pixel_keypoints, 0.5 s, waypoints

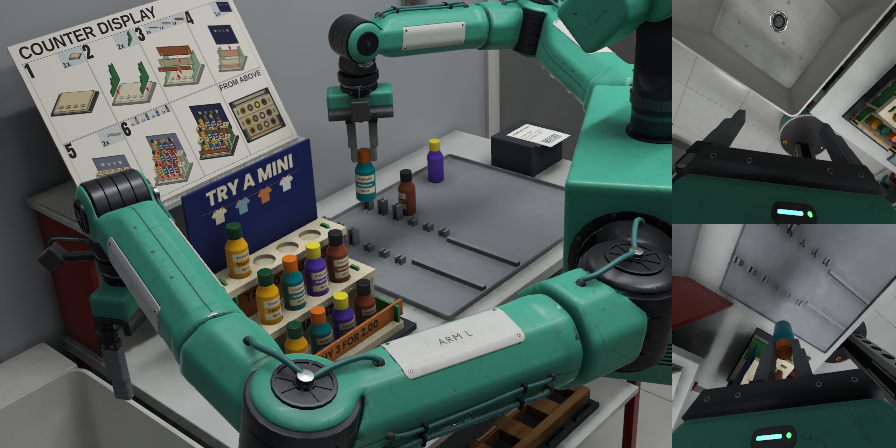R 49 -123 1729, 8 88 46, 100 -6 -6, 23. L -228 164 1193, 8 88 46, 32 -46 83, 110. Base. Camera 939, -8 -88 -46

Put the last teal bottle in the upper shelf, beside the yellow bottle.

R453324420455431419466426426 L295574500 B500500500
